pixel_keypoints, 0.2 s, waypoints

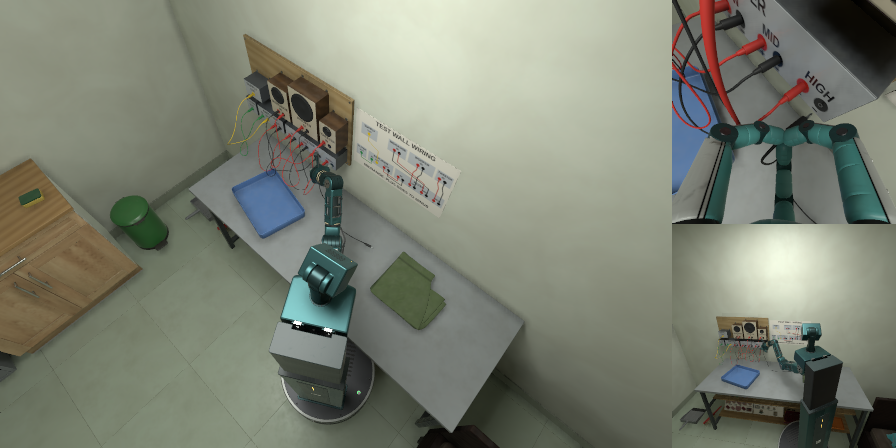R -62 -245 1705, 6 -22 97, 95 32 2, 0, tips 0 -7 138, 6 4 136, -9 5 138. Base. Camera 1620, 0 -52 -86

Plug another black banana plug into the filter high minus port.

R486424502484418502491422502t500518485i484491485m518489482 B500500499
